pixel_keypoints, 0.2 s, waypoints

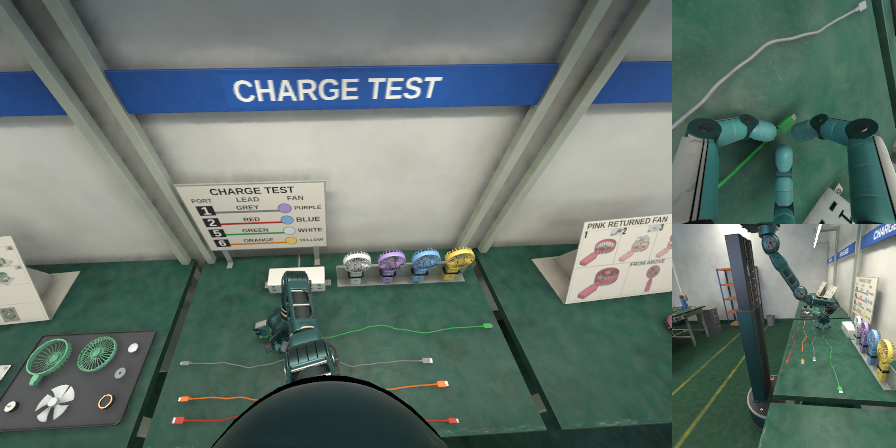R -213 352 846, -58 57 59, -45 -82 35, 19, tips 0 -18 136, 15 9 136, -15 9 136. Base. Head -3 48. Camera 886, 0 -67 -74

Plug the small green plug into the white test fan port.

R446644506433676506428654511t500501499i500500500m500500500 B500500500
